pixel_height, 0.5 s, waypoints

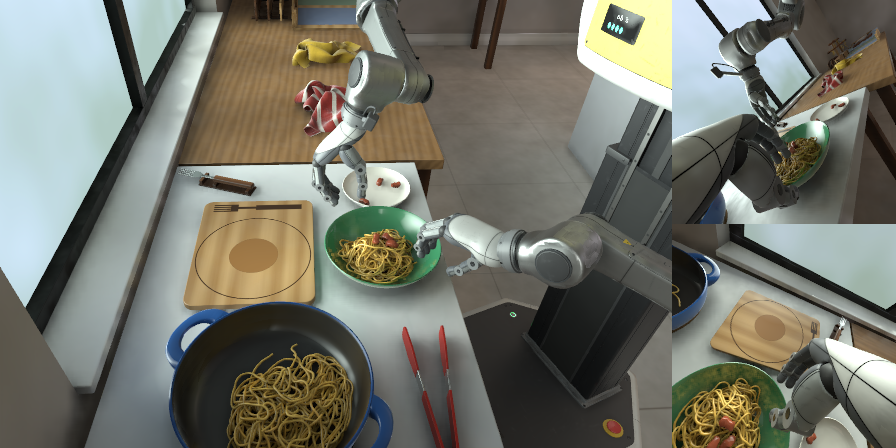R 30 582 762, 31 94 -15, -93 33 16, 37, tips 14 24 134, 25 76 135, 7 78 135, -11 79 131. L 199 618 630, -32 91 28, 68 42 -60, 40, tips 14 -23 134, 25 -78 135, 6 -79 135, -11 -79 131. Base. Camera 705, 1 65 76, 100 -2 0

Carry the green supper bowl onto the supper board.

R333200087505559486502t500499500i500502500m500501500r500501500 L441256087500500500501t500500501i500500500m500500500r500500500 B500500500
